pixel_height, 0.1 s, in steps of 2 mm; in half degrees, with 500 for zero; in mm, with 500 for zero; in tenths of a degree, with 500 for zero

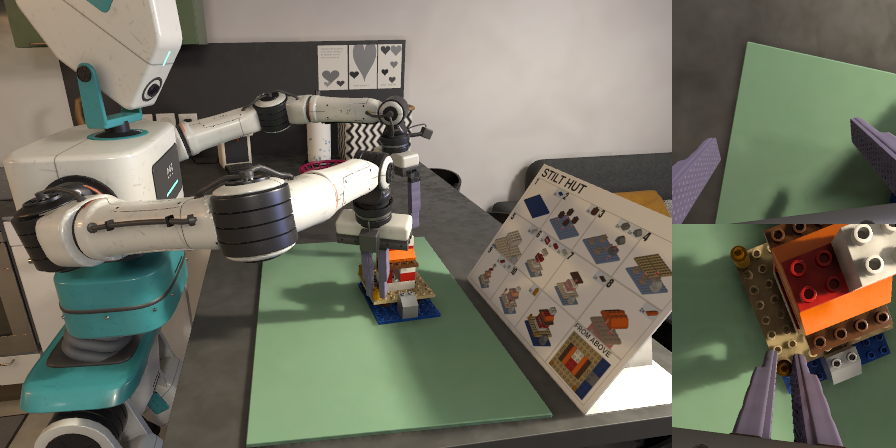R 72 451 790, 7 98 20, 95 0 -31, 14. L 150 409 1096, 7 100 4, 45 0 -89, 128. Base. Camera 1415, -1 37 93, 100 2 0

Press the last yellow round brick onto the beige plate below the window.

R376290480500500500486 L397213503500500500501 B500500500
